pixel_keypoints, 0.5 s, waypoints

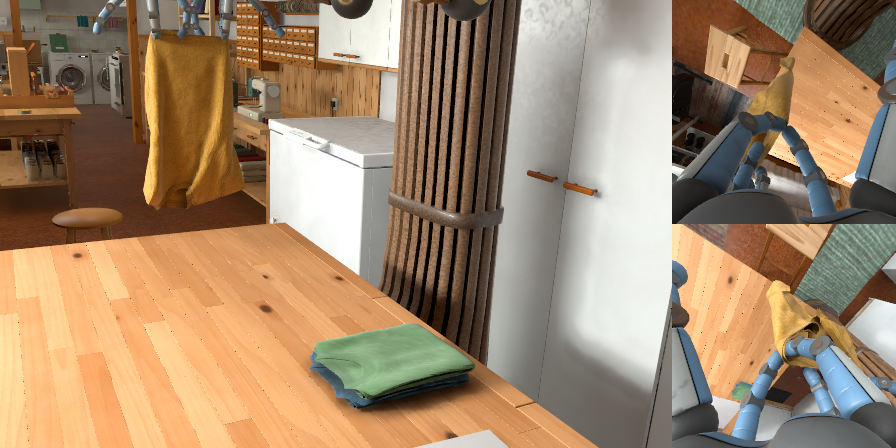R -458 -487 1726, 5 95 32, 98 -11 18, 182, tips 0 -142 158, 9 0 174, 0 60 179, -10 0 175. L -298 -506 1806, -11 96 25, 97 5 23, 191, tips 0 151 152, 9 0 175, 0 -60 179, -9 0 174. Base. Camera 1440, 3 -96 -28

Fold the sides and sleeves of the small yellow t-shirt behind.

R309146524275220524354213523t500500500i488499492m500500500r512500492 L385151523419225522344211524t500500500i488500492r512500493 B500500500
